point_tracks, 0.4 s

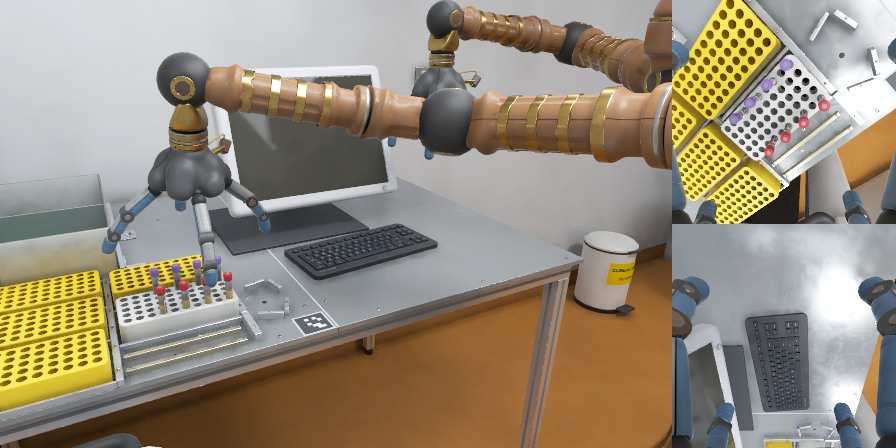R 246 -200 1217, 0 93 36, -31 34 -89, 195, tips 0 -110 179, 109 0 179, 0 109 179, -109 0 179. L -252 29 877, -10 86 50, 90 -14 42, 195, tips 0 130 165, 124 0 169, 0 -138 162, -125 0 170. Camera 504, 0 -93 -36
0: (438.4, 92.1, 1.174)
1: (440.3, 134.3, 1.313)
2: (428.5, 151.3, 1.122)
3: (0.000, -0.110, 0.179)
4: (0.109, 0.000, 0.179)
5: (0.000, 0.109, 0.179)
6: (-0.109, 0.000, 0.179)
10: (189.9, 178.5, 0.817)
11: (251.8, 230.7, 0.923)
12: (128.2, 249.4, 0.832)
13: (0.000, 0.130, 0.165)
14: (0.124, 0.000, 0.169)
15: (0.000, -0.138, 0.162)
16: (-0.125, 0.000, 0.170)

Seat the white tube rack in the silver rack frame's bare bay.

0: (438.2, 92.1, 1.174)
1: (440.1, 134.3, 1.312)
2: (428.2, 151.4, 1.121)
10: (201.1, 170.5, 0.811)
11: (262.6, 224.0, 0.915)
12: (139.3, 242.8, 0.826)
13: (0.000, 0.128, 0.167)
14: (0.128, 0.000, 0.167)
15: (0.000, -0.138, 0.161)
16: (-0.128, 0.000, 0.167)
